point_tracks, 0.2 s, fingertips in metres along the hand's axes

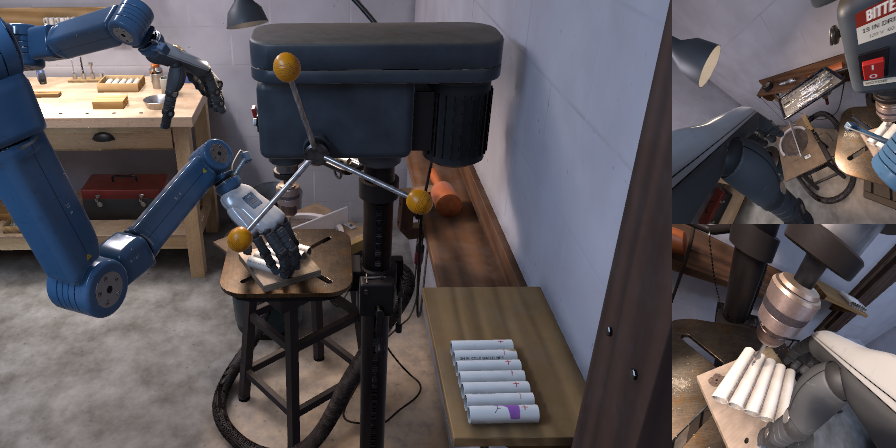R -161 79 1691, 6 84 53, 83 26 -50, 123, tips 21 -6 176, 30 139 178, 6 139 178, -18 140 173, -38 134 152. L -358 -277 1740, 0 88 48, -70 34 -62, 136, tips 21 16 175, 30 -149 177, 6 -149 178, -18 -150 173, -40 -147 146. Camera 934, -1 -88 -48
0: (263.3, 213.6, 1.627)
1: (246.9, 247.3, 1.727)
2: (292.5, 263.6, 1.655)
3 thumb: (0.021, -0.006, 0.176)
4 index: (0.030, 0.139, 0.178)
5 middle: (0.006, 0.139, 0.178)
6 ring: (-0.018, 0.140, 0.173)
7 little: (-0.038, 0.134, 0.152)
10: (187.6, 65.9, 1.682)
11: (166.1, 120.8, 1.691)
12: (217.6, 105.6, 1.789)
13 thumb: (0.021, 0.016, 0.175)
14 index: (0.030, -0.149, 0.177)
15 middle: (0.006, -0.149, 0.178)
16 ring: (-0.018, -0.150, 0.173)
17 little: (-0.040, -0.147, 0.146)

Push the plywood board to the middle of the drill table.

0: (254.1, 206.6, 1.609)
1: (235.0, 240.6, 1.708)
2: (281.7, 259.4, 1.634)
3 thumb: (0.021, -0.008, 0.176)
4 index: (0.030, 0.142, 0.178)
5 middle: (0.006, 0.141, 0.178)
6 ring: (-0.018, 0.143, 0.173)
7 little: (-0.039, 0.142, 0.148)
10: (187.4, 65.9, 1.682)
11: (166.0, 120.8, 1.691)
12: (217.5, 105.5, 1.788)
